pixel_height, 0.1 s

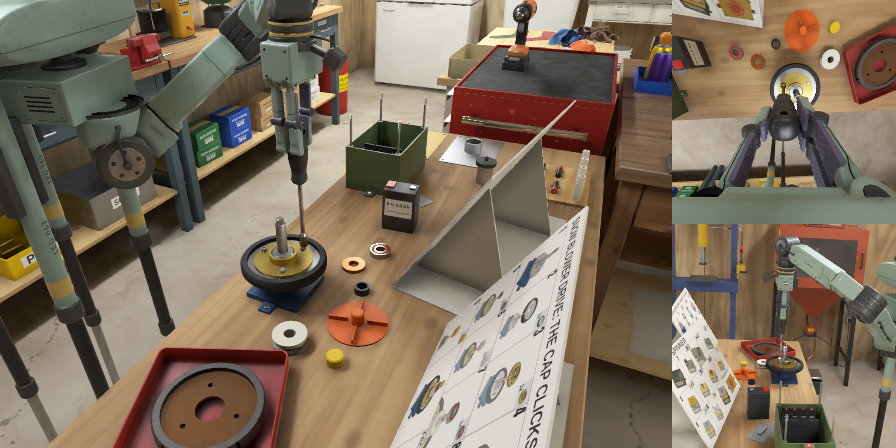R -66 285 721, 0 100 -1, -50 -1 -87, 31. Base. Camera 570, -1 53 85, 100 2 0

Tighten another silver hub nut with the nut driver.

R297135286500441500491 B500500500
